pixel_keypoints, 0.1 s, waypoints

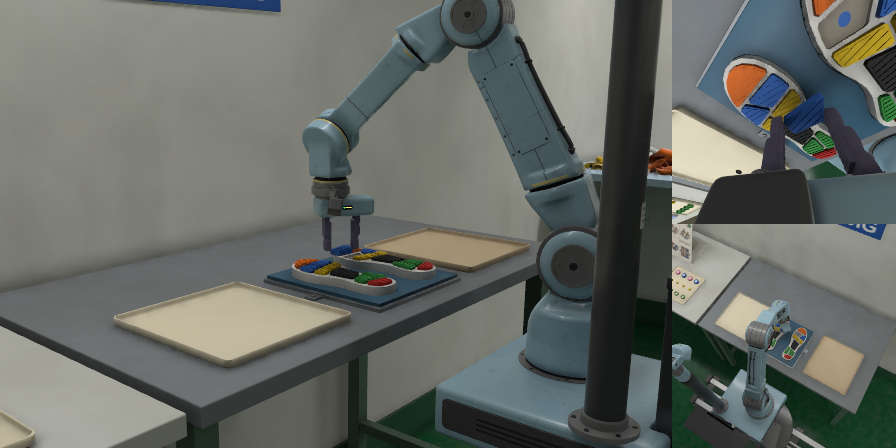R -10 36 1336, 0 98 20, 95 -6 30, 40. Base. Camera 382, 0 -98 -20

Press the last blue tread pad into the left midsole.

R506428558493521559518518555 B500501500
